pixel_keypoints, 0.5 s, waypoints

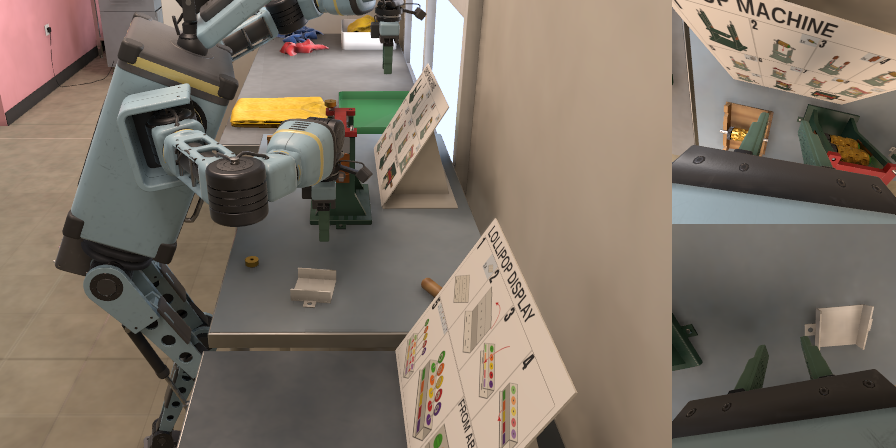R -25 12 1482, 0 90 44, 1 44 -90, 46. L 135 -413 1849, 0 89 45, 0 45 -89, 42. Base. Camera 762, 0 -89 -45

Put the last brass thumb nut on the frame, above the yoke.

R486427500486497500486517500 L550195500550269500548260500 B407518497
